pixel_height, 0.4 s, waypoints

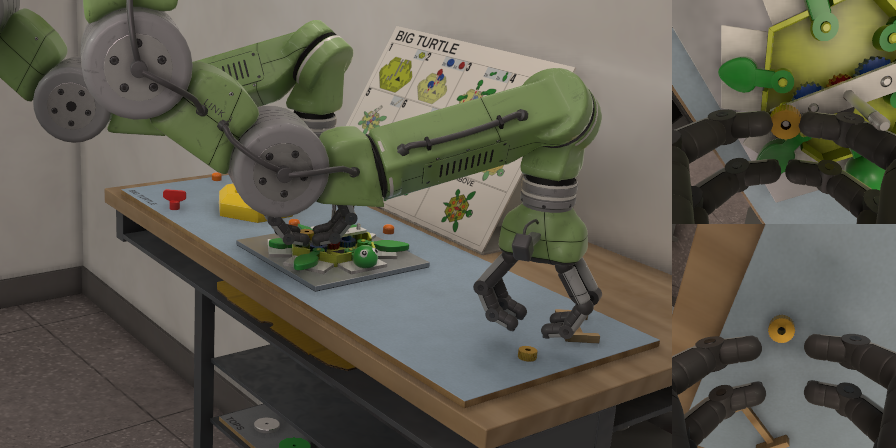R 248 486 1122, 0 100 0, -90 0 44, 27, tips 18 -21 130, 18 21 131, -18 22 131, -18 -21 131. L -14 482 1365, 0 100 1, 98 0 20, 16, tips 19 17 130, 18 -15 130, -18 -9 128, -18 9 128. Base. Camera 522, 2 31 95, 100 -5 0

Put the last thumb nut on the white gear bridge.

R532329036500500500499t500500500i500500500m500500500r500501500 L299242041500573500485t500481490i500525484m500520487r500479488 B500500500
